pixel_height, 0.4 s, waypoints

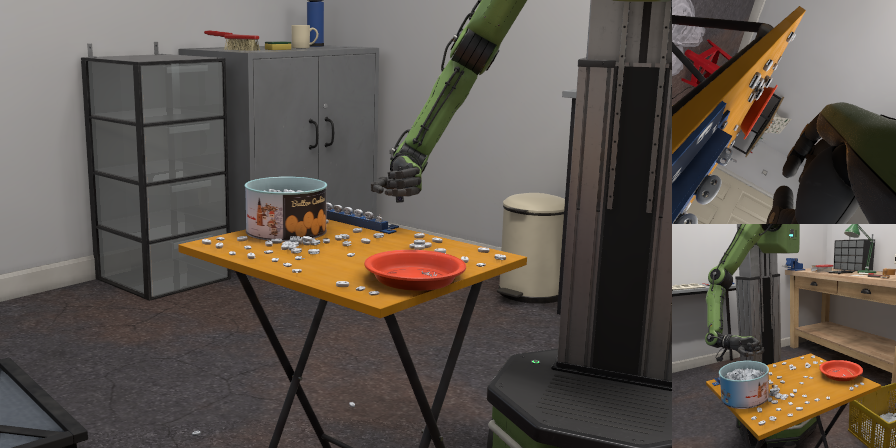R 92 361 1742, -75 7 -66, 66 -2 -75, 3, tips 18 34 106, 19 60 107, 7 43 74, -10 40 66. Base. Camera 444, 0 24 97, 100 -1 0

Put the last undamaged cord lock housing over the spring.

R379189084500501500501t500500500i500500500m500500500r500500500 B487500538
